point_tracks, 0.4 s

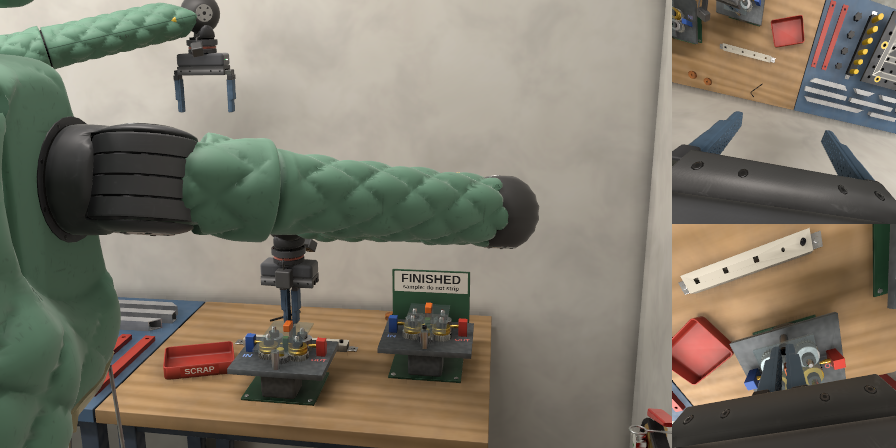R -92 193 1577, 3 97 26, 96 4 -26, 8. L -299 -270 1748, 2 97 26, -98 -3 19, 110. Base. Camera 718, -3 -97 -26
0: (288.1, 260.7, 1.546)
1: (284.4, 315.1, 1.581)
2: (297.0, 316.1, 1.573)
10: (201.8, 52.7, 1.717)
11: (179.0, 106.0, 1.760)
12: (232.3, 105.8, 1.735)
base: (0.000, 0.000, 0.000)

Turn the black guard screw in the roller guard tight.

0: (288.7, 261.0, 1.546)
1: (289.6, 314.1, 1.587)
2: (292.7, 317.4, 1.569)
10: (201.9, 52.7, 1.717)
11: (179.0, 106.0, 1.760)
12: (232.3, 105.9, 1.735)
